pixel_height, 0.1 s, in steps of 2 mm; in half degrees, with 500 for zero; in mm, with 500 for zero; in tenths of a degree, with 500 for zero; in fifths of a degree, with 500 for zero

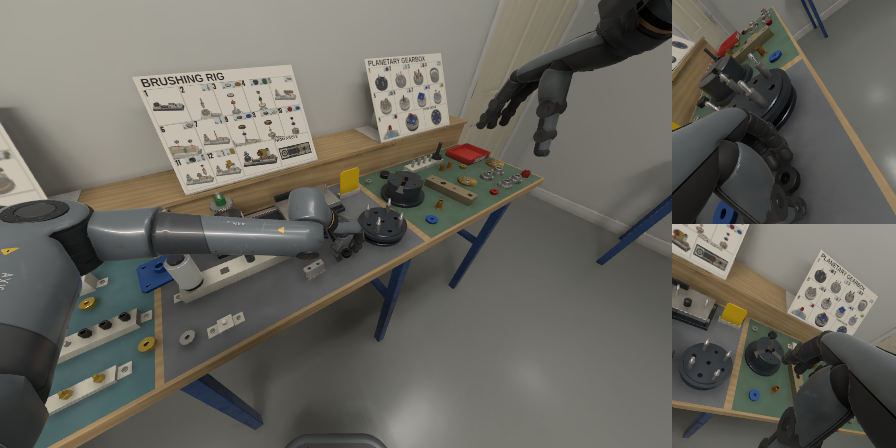R 291 135 376, 0 100 0, -17 0 99, 96, tips 17 -13 122, 29 106 123, 6 107 125, -18 107 121. L 31 468 408, 0 100 0, -74 0 -67, 39, tips 16 -17 124, 26 -73 125, 6 -73 124, -13 -40 66. Base. Head 0 42. Camera 1344, 0 67 74, 100 0 0

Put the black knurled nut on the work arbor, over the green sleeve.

R511132604500500500500 L346250438500500500497t501496500i500500500m500500500r500500499 B500500500 E500500
